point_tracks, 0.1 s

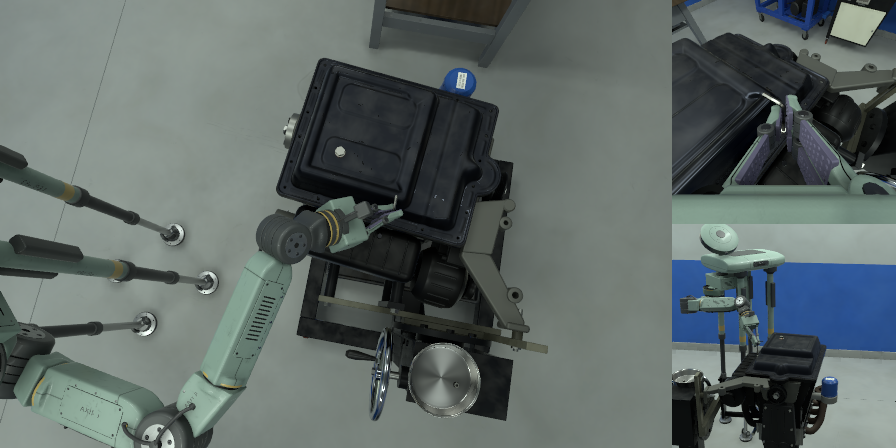R 102 -21 876, 76 -18 63, 35 92 -16, 4. Camera 1885, 0 -17 -99
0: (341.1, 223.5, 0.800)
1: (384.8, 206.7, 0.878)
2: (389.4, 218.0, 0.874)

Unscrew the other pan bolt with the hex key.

0: (349.3, 237.3, 0.797)
1: (385.0, 209.3, 0.878)
2: (391.1, 217.5, 0.875)
